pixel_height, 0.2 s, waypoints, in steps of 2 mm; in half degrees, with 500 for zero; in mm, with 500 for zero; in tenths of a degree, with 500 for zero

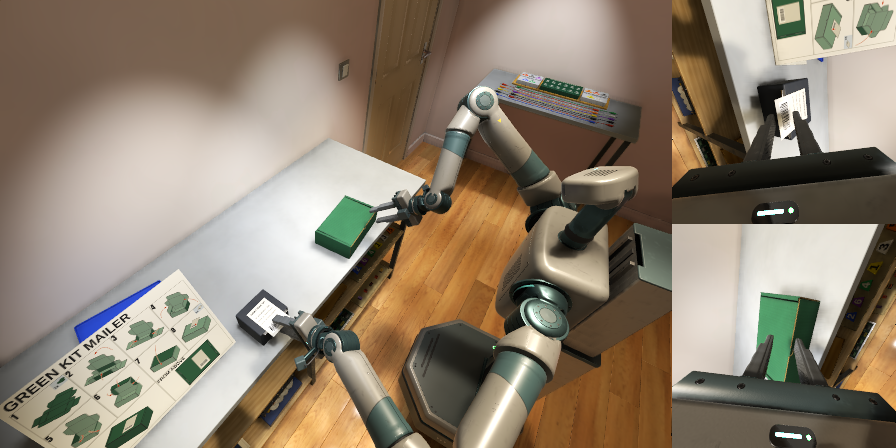R 189 864 864, -66 65 38, 56 76 -31, 40. L -131 903 431, -67 57 48, -46 -82 33, 33. Base. Camera 1845, 3 73 68, 100 -4 0

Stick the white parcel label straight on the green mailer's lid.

R375214490 L280323471500500500467 B500500500
